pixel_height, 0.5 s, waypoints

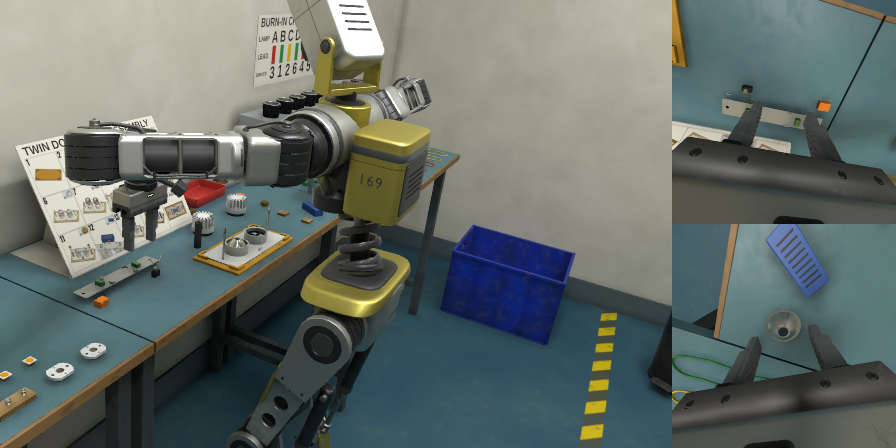R 40 670 1860, -1 100 0, -99 -1 -17, 62. L -335 591 1208, -1 100 0, -43 0 -90, 54. Base. Camera 713, 5 38 92, 99 -13 0

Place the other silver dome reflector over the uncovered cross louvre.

R319199012500500499500 L139239122 B500500500
